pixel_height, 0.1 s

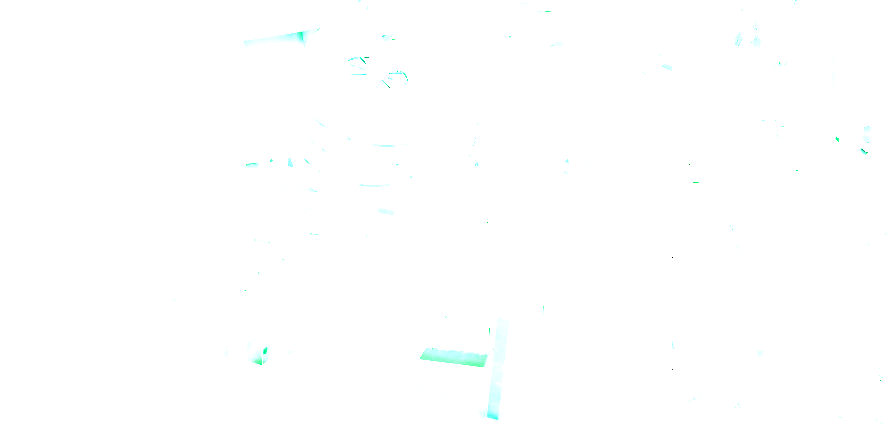R 317 224 1094, 0 100 0, 79 0 62, 128. L 33 270 737, 0 100 0, -25 0 -97, 28. Base. Camera 403, 0 36 93, 100 -1 0

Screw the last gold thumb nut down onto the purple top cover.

L361196153500496500500 B500500500
